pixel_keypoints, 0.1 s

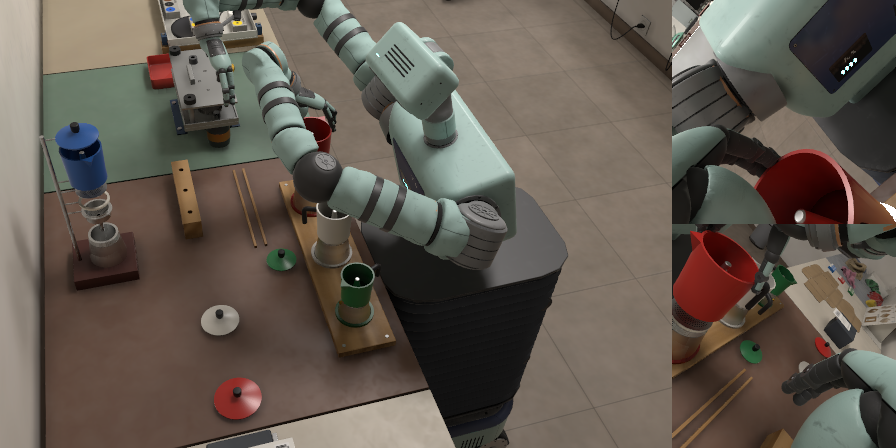R -249 -301 1592, -4 71 70, 36 67 -65, 81, tips 13 -8 104, 18 86 105, 3 87 105. L -52 -202 1547, -4 71 70, -93 23 -28, 81, tips 12 9 104, 17 -87 105, 3 -86 105. Base. Camera 1177, 4 -71 -70

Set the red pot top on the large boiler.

R384227500t500500500i500501500m500500500 L476294502456369503493357501t500475503i500516504m500511500 B500500500
